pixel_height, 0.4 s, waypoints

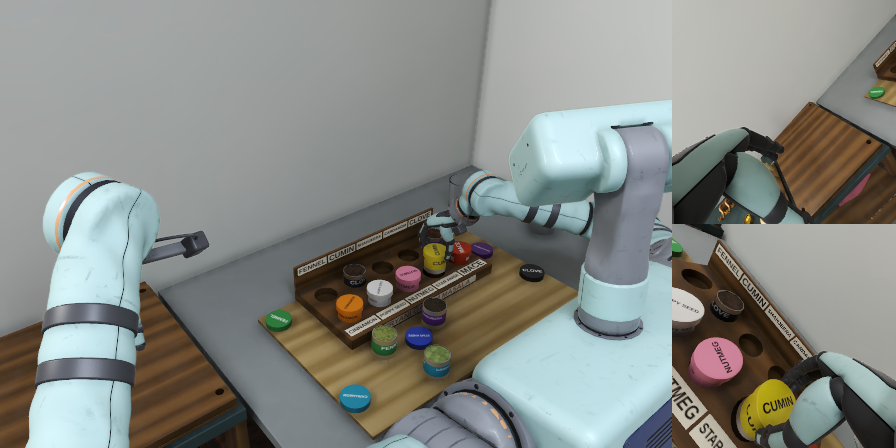R 210 716 1057, 0 100 0, -68 0 74, 46, tips 12 10 105, 17 69 105, 3 69 105. L -249 426 502, 0 100 0, 60 0 -80, 81, tips 13 10 103, 18 -89 104, 3 -90 105. Base. Camera 810, -1 52 85, 100 2 0

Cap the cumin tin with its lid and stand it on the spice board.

R458260114500500500485t504534491i499477495m500489498 L122318384500500500500 B500500500
